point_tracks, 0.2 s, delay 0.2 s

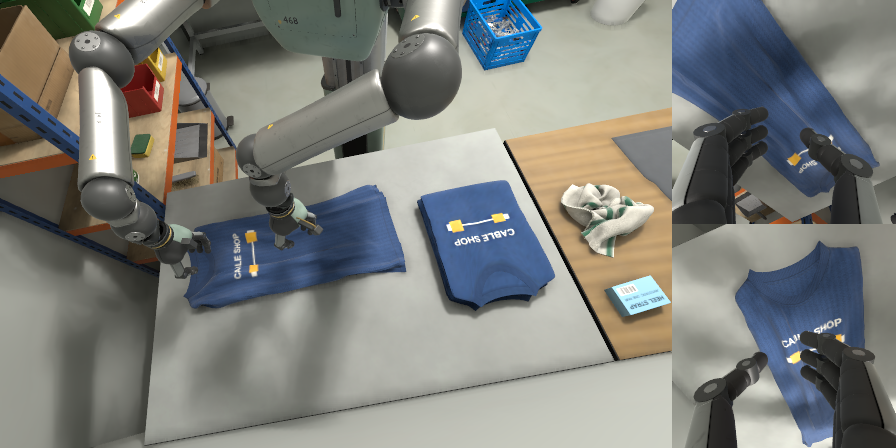R -366 91 804, 10 42 90, 7 -91 41, 37, tips 0 -28 145, 23 27 147, 0 27 146, -23 26 146. L -102 28 800, 10 42 90, -57 77 -30, 37, tips 0 28 145, 23 -27 147, 0 -27 147, -23 -26 146. Base. Camera 1709, -10 -42 -90
0: (167.7, 241.2, 0.695)
1: (191.9, 268.5, 0.792)
2: (197.5, 247.6, 0.815)
3: (0.000, -0.028, 0.145)
4: (0.023, 0.027, 0.147)
5: (0.000, 0.027, 0.146)
6: (-0.023, 0.026, 0.146)
10: (284.1, 212.7, 0.692)
11: (289.1, 242.2, 0.792)
12: (302.3, 225.2, 0.809)
13: (0.000, 0.028, 0.145)
14: (0.023, -0.027, 0.147)
15: (0.000, -0.027, 0.147)
16: (-0.023, -0.026, 0.146)
base: (0.000, 0.000, 0.000)

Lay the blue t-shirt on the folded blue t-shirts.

0: (178.3, 248.7, 0.684)
1: (201.9, 275.7, 0.781)
2: (206.3, 254.3, 0.805)
4: (0.023, 0.026, 0.146)
6: (-0.023, 0.026, 0.147)
10: (284.2, 212.7, 0.692)
11: (289.0, 242.3, 0.792)
12: (302.4, 225.1, 0.809)
13: (0.000, 0.029, 0.145)
base: (0.000, 0.000, -0.049)
